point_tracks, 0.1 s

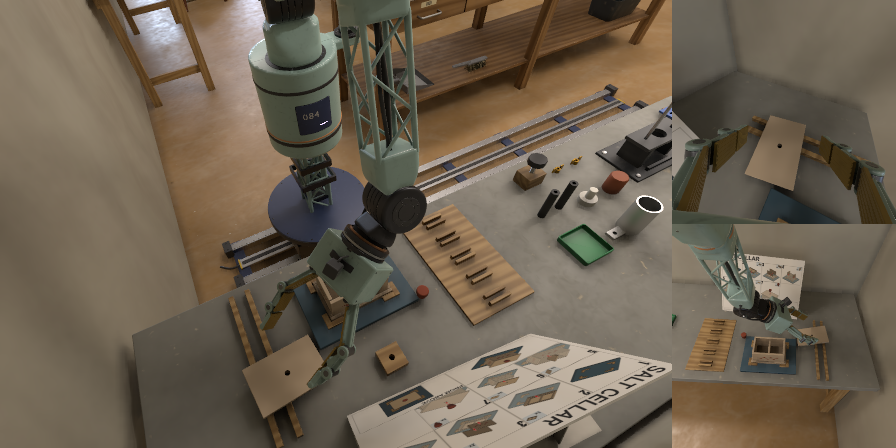R -83 239 681, -54 82 21, -68 -57 47, 134. Camera 1575, -7 -61 -79
0: (324.7, 299.7, 0.656)
1: (317.7, 379.6, 0.645)
2: (267.4, 320.2, 0.718)

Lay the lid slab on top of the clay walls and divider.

0: (324.8, 315.1, 0.654)
1: (308.3, 394.2, 0.642)
2: (267.3, 326.8, 0.722)
